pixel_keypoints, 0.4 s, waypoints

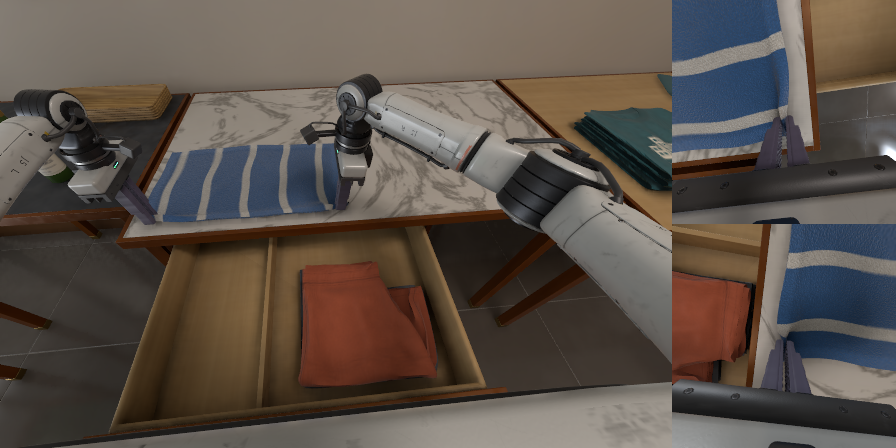R 11 -52 632, -11 62 78, -10 -79 61, 4. L -441 -17 606, 1 61 79, 10 79 -61, 8. Base. Head -5 52. Camera 636, 0 -62 -79

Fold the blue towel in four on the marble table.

R511411506504473508503466501 L280431503311497499317479506 B500500500 E500500
